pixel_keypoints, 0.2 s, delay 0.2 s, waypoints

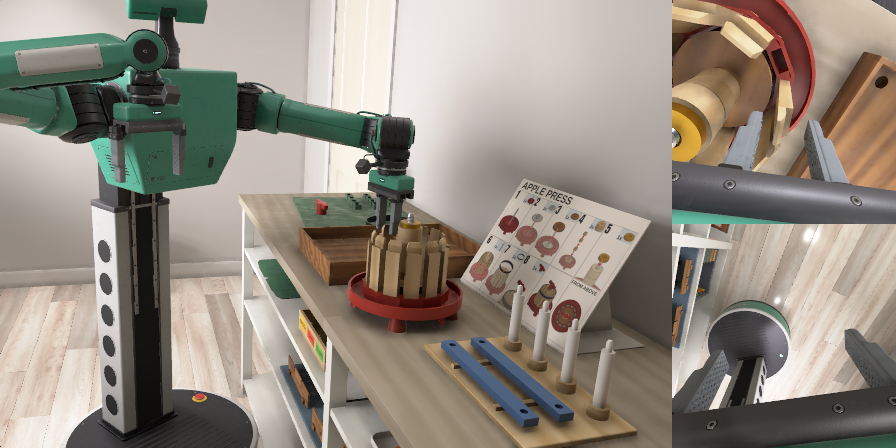R -333 -94 1113, -5 97 26, -64 17 -75, 110. L 116 5 1397, -6 97 26, -52 -25 81, 40. Base. Camera 530, 5 -97 -26

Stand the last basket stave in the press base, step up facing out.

R313319500344415500282426500 L553398536541469535557478536 B499499500
